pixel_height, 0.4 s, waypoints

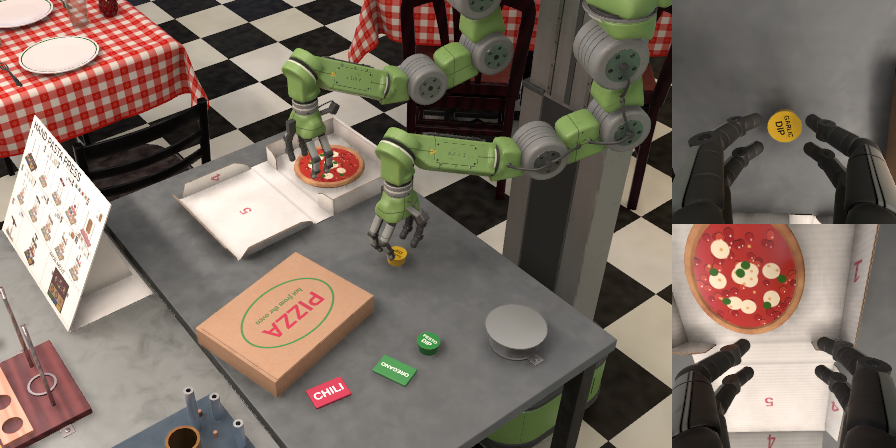R -101 1146 1639, 0 100 0, 59 0 -80, 75, tips 18 -45 147, 18 45 147, -18 45 147, -18 -45 147. L 98 1193 1383, 1 100 0, -80 1 -59, 47, tips 19 31 147, 18 -32 147, -18 -32 147, -18 32 147. Base. Camera 1241, -2 63 77, 100 3 0

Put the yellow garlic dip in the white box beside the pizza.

R308161095500500500501t500500500i500500500m500500500r500500500 L395254017500500501463t500487500i500514500m500514500r500485500 B500500500
